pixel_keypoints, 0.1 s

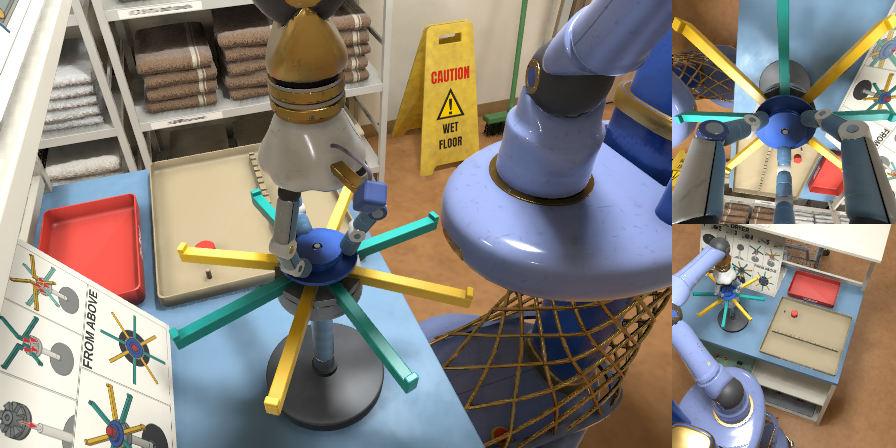R -17 19 509, 3 76 65, -100 4 1, 43, tips 0 -28 146, 26 15 146, -26 16 146. Base. Camera 585, -2 -75 -66

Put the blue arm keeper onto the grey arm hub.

R475376508507530507458533507t500509497i488493496m511493496 B500500500
